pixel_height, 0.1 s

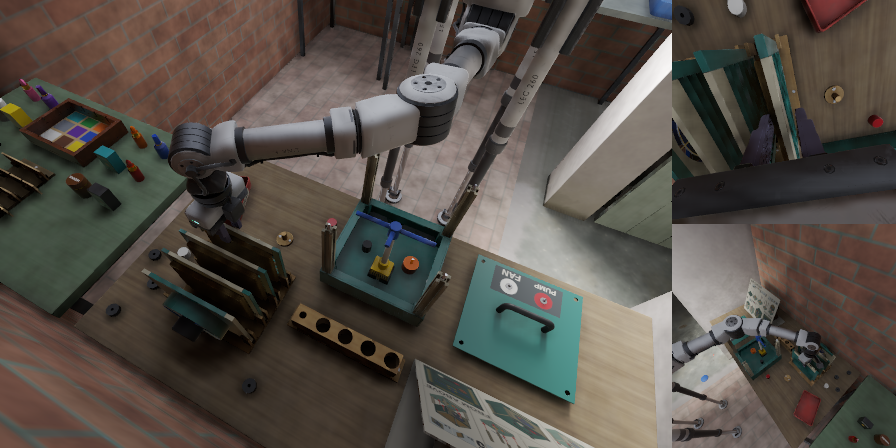R -201 582 359, 0 100 0, 44 0 90, 28. Base. Camera 748, 3 84 54, 100 -3 0

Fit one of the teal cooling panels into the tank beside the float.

R230229166500500500472 B500500500
